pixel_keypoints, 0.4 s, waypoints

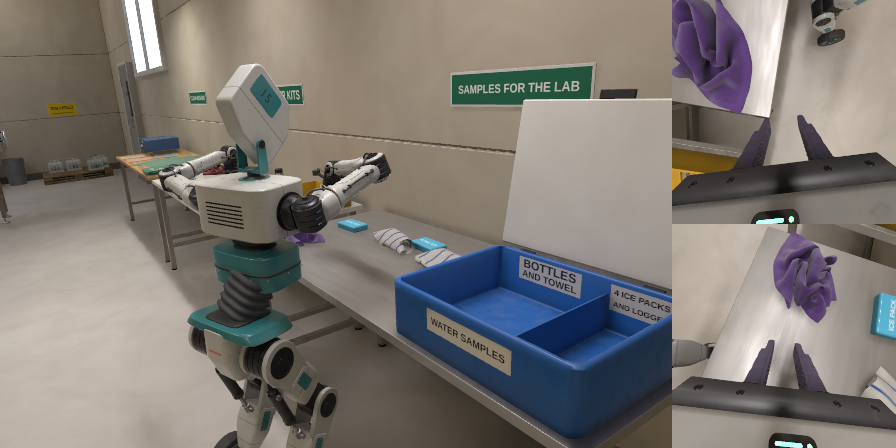R -63 -8 2000, -23 79 57, 75 -23 62, 36. L -450 -64 2192, 7 96 28, -64 25 -73, 50. Base. Camera 687, -7 -96 -28

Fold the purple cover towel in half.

R471484546460515553471511549 L422460548418499551432495544 B500500500
